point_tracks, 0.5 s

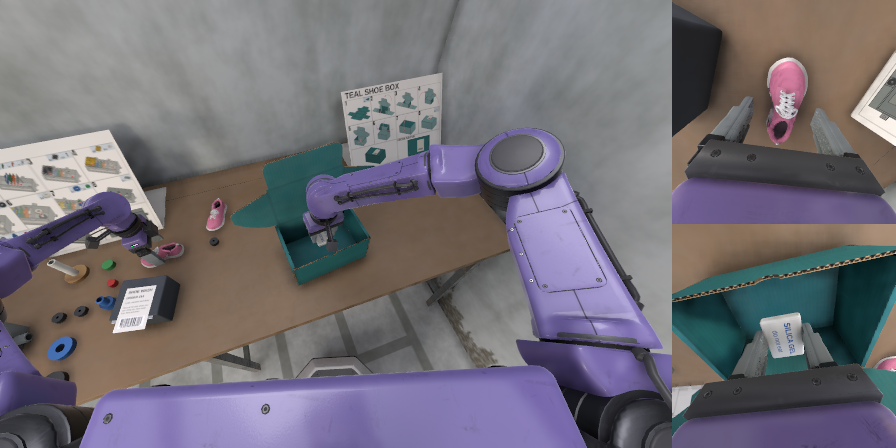R -39 28 724, -7 42 90, -91 35 -24, 49. L -561 81 778, 0 56 83, -42 -75 51, 82. Base. Head -3 56. Camera 1536, 0 -56 -83
0: (322.6, 213.9, 0.616)
1: (332.2, 228.4, 0.732)
2: (310.7, 236.9, 0.716)
10: (130.5, 228.0, 0.679)
11: (155.9, 236.0, 0.804)
12: (157.6, 262.1, 0.752)
base: (0.000, 0.000, 0.000)
head: (-0.049, 0.981)

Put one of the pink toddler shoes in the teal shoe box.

0: (323.8, 233.5, 0.696)
1: (330.7, 244.2, 0.811)
2: (314.1, 251.0, 0.797)
10: (134.9, 231.5, 0.694)
11: (159.6, 244.6, 0.808)
12: (160.6, 258.5, 0.779)
base: (0.000, 0.000, -0.001)
